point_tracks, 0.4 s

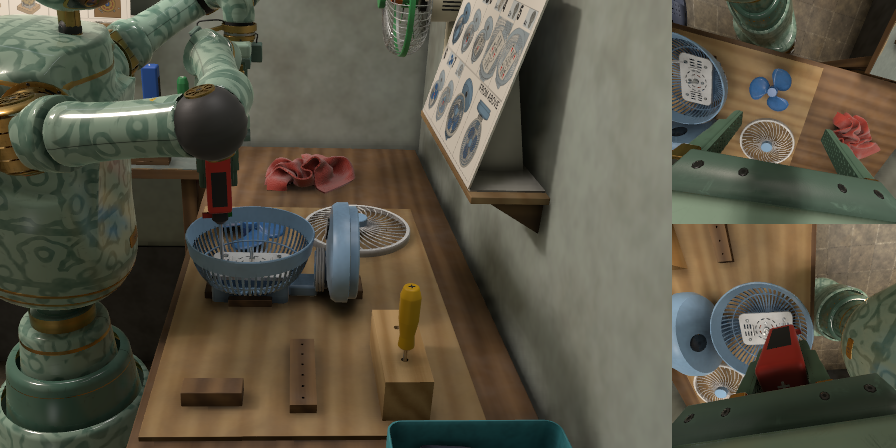R -204 -78 1204, -3 90 43, -98 7 -20, 42. L -198 -263 1448, -3 90 43, -6 -43 90, 110. Base. Camera 700, 4 -90 -43
0: (214.0, 110.4, 1.153)
1: (235.3, 176.9, 1.211)
2: (199.2, 178.8, 1.198)
10: (238.6, 38.3, 1.397)
11: (242.0, 88.8, 1.507)
12: (238.1, 105.6, 1.390)
base: (0.000, 0.000, 0.000)

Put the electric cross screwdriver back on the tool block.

0: (214.4, 105.4, 1.150)
1: (232.6, 172.4, 1.206)
2: (202.4, 173.9, 1.196)
10: (239.0, 42.2, 1.399)
11: (242.4, 92.4, 1.509)
12: (238.3, 109.4, 1.392)
